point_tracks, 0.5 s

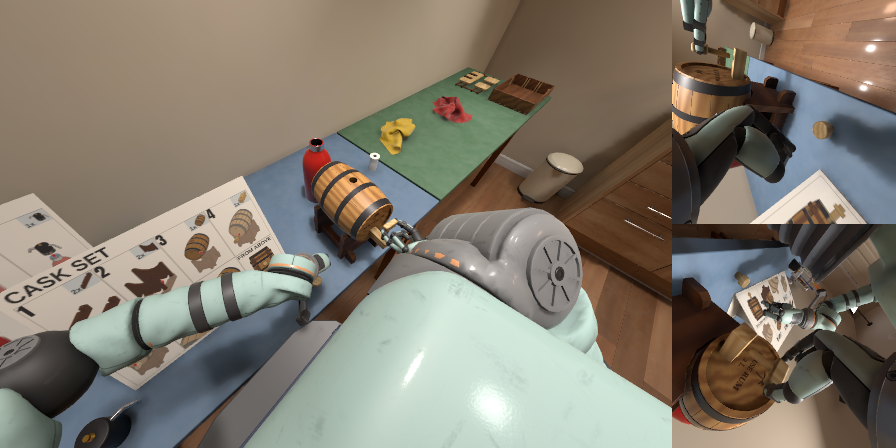R 131 8 534, -63 -61 48, -78 46 -42, 22, tips 13 15 104, 13 62 105, 5 37 53. L -68 114 567, -42 30 86, -77 39 -51, 0, tips 18 -37 67, 15 -40 104, 5 -37 63. Base. Head -49 52. Camera 625, 5 -59 -81
0: (431.7, 261.4, 0.476)
1: (395.7, 222.4, 0.543)
2: (383.8, 230.6, 0.526)
3: (0.013, 0.015, 0.104)
4: (0.013, 0.062, 0.105)
5: (0.005, 0.037, 0.053)
10: (326.3, 260.8, 0.464)
11: (304.8, 270.0, 0.562)
12: (311.3, 266.1, 0.572)
13: (0.018, -0.037, 0.067)
14: (0.015, -0.040, 0.104)
15: (0.005, -0.037, 0.063)
base: (0.000, 0.000, 0.000)
head: (-0.851, 0.901)

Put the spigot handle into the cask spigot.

0: (429.7, 261.2, 0.478)
1: (392.2, 224.2, 0.545)
2: (384.6, 229.2, 0.533)
3: (0.014, 0.035, 0.100)
4: (0.015, 0.042, 0.100)
10: (326.5, 260.8, 0.464)
11: (304.9, 269.9, 0.562)
12: (311.4, 266.0, 0.572)
14: (0.014, -0.039, 0.105)
15: (0.005, -0.036, 0.063)
